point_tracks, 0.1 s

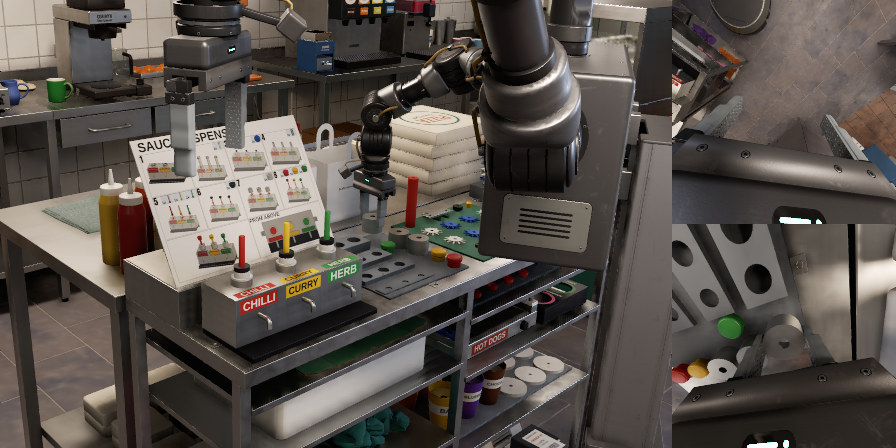R 92 -13 2041, -3 94 35, -62 -29 72, 51. L -131 -78 851, -3 94 34, -30 32 -90, 110. Base. Camera 746, 3 -94 -34
0: (373.8, 172.5, 1.999)
1: (380.7, 221.9, 2.015)
2: (362.3, 213.9, 2.066)
10: (208.4, 33.3, 0.809)
11: (182.0, 164.4, 0.792)
12: (235.9, 135.3, 0.909)
base: (0.000, 0.000, 0.000)

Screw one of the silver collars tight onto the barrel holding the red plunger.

0: (374.9, 149.8, 1.962)
1: (381.2, 199.9, 1.980)
2: (363.9, 193.0, 2.027)
10: (209.1, 33.3, 0.808)
11: (182.5, 164.6, 0.791)
12: (236.4, 135.5, 0.908)
